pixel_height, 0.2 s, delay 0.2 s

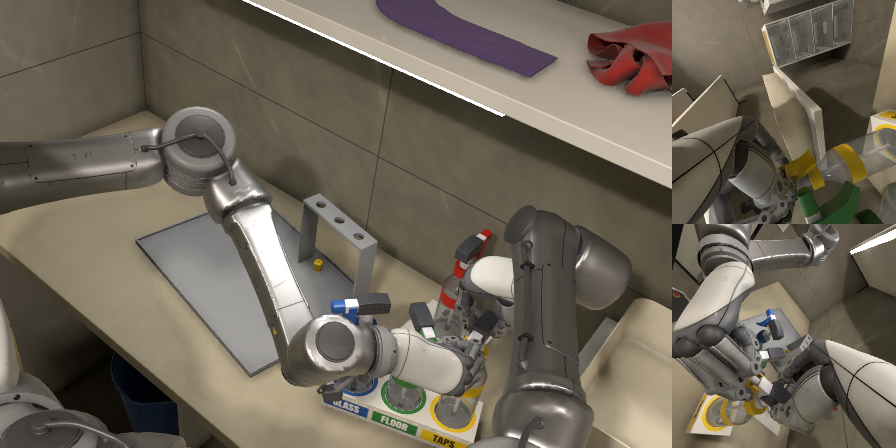R 288 720 691, 17 97 19, -75 1 66, 17, tips 15 32 134, 26 64 135, 7 65 135, -11 47 60. L 260 737 652, 61 30 73, -78 5 63, 7, tips 16 -35 134, 18 -67 135, 7 -49 68, -11 -47 60. Base. Camera 976, 6 63 78, 99 -10 0

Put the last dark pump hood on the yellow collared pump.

R483322256500500500485t512536485i496483493m498482491r500499500 L467348239500500500493t508467486i505532486m500500501r500501500 B500500500
